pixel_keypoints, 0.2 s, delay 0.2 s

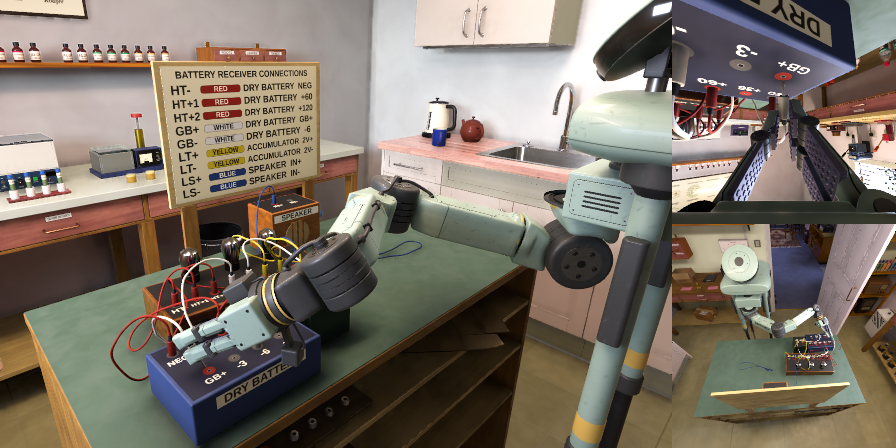R -193 162 607, -80 44 41, -28 33 -90, 10. Base. Camera 482, 1 -94 -35

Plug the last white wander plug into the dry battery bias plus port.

R434650506370672498359689505 B500500500
